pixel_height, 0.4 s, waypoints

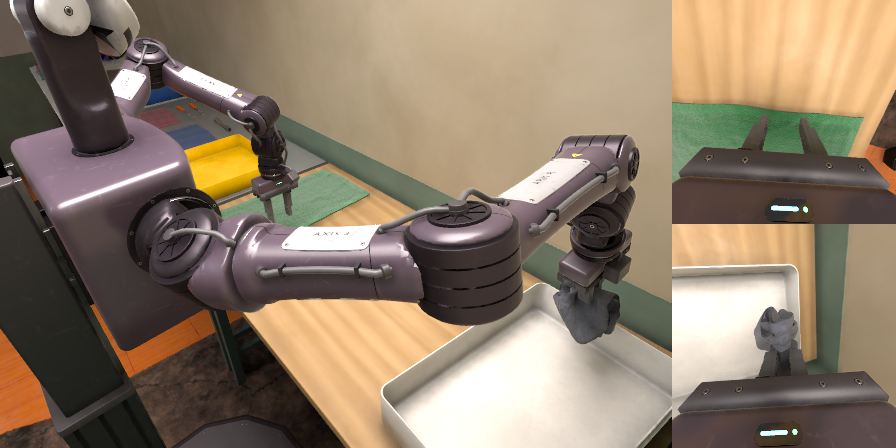R 397 526 527, 27 95 18, 78 -32 53, 13. L -192 620 965, 0 100 0, -80 0 -60, 44. Base. Camera 708, -4 57 82, 100 6 0

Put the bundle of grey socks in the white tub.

R581324098514500479493 L279213088500500500500
